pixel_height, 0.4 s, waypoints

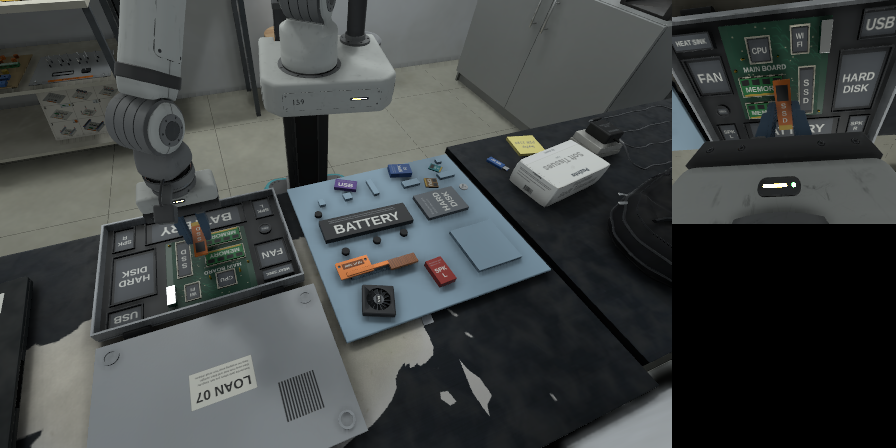R -231 471 372, 1 100 0, -94 0 -35, 21. Base. Camera 536, 3 76 65, 100 -3 0

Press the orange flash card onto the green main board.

R178247048500500501495 B500500499
